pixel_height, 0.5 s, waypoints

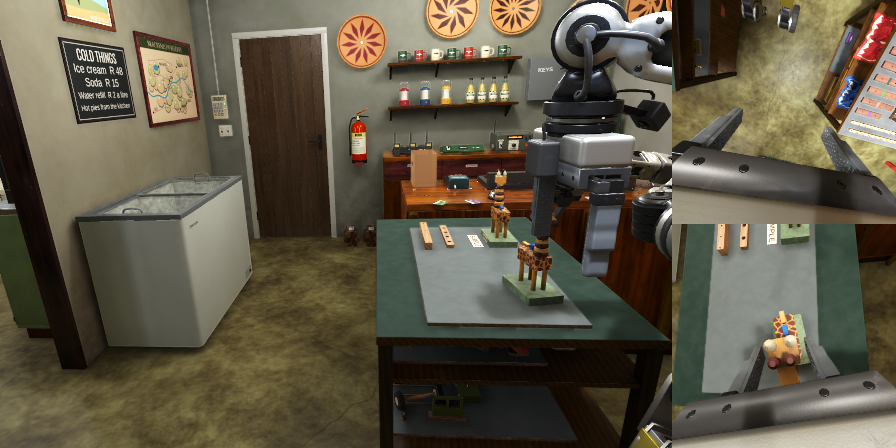R 583 363 1146, -5 86 50, 100 0 9, 56. L 245 170 434, 0 100 0, -4 0 -100, 110. Base. Camera 635, -1 30 95, 100 5 0

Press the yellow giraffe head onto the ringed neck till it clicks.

R545209288500500500500 L564242463 B500500500
